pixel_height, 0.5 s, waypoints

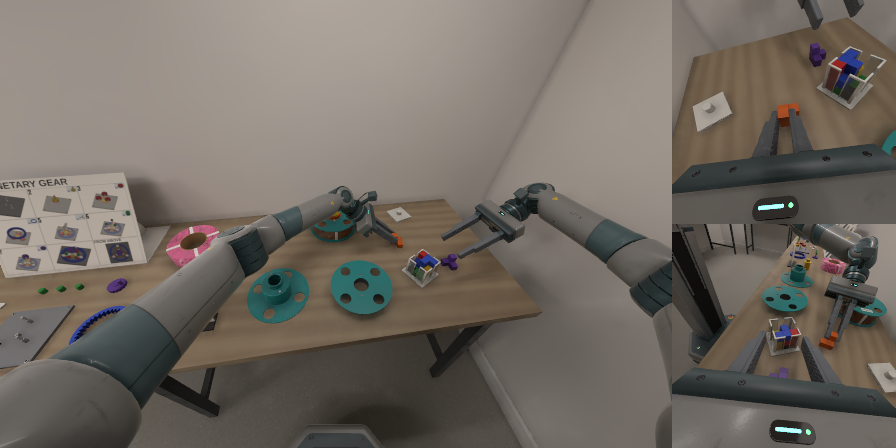R 354 496 464, -84 50 -23, -26 1 96, 66. L 207 580 580, 76 64 -2, -2 0 -100, 19. Base. Head 0 41. Camera 607, 0 66 75, 100 0 0

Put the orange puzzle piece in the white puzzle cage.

R448241123483510500500 L392231056500500499494 B500500500 E499500
